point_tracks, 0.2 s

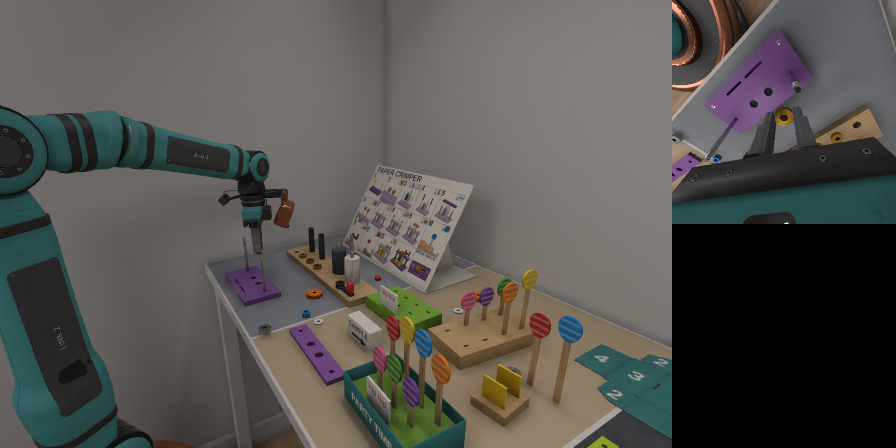R -219 61 1074, 3 95 31, -5 -31 95, 25. Base. Camera 1281, -4 -95 -31
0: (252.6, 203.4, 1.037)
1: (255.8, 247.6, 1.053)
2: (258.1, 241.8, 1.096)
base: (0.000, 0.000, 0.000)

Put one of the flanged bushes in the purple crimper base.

0: (247.4, 213.1, 1.025)
1: (248.4, 257.1, 1.045)
2: (255.4, 252.0, 1.079)
